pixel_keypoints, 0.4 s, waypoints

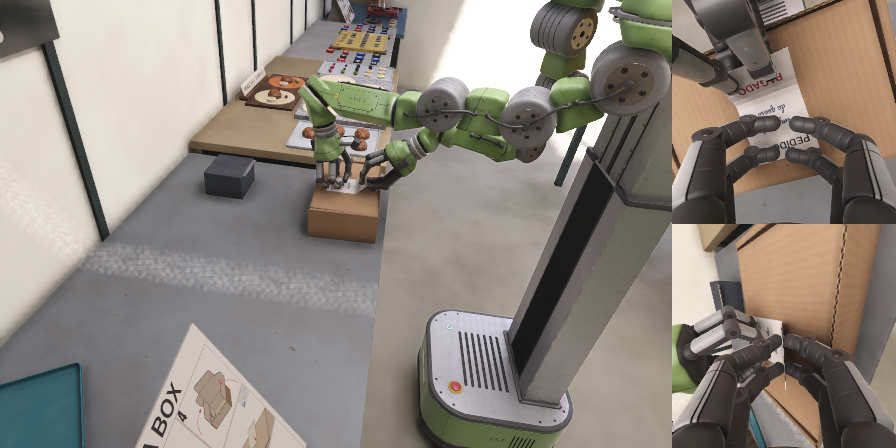R 80 -120 1193, -78 46 43, 62 68 40, 0, tips 19 -9 146, 18 7 146, -18 7 146, -18 -7 146. L 5 -107 1198, 20 81 55, -43 58 -69, 8, tips 18 12 130, 18 -12 130, -18 -12 130, -18 9 128. Base. Camera 697, 7 -81 -58

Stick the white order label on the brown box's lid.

R565398500524425497532441503t500490500i500511500m500515499r500489500 L492385503499447502503439502t500500500i500500500m500499501r500508507 B500500500
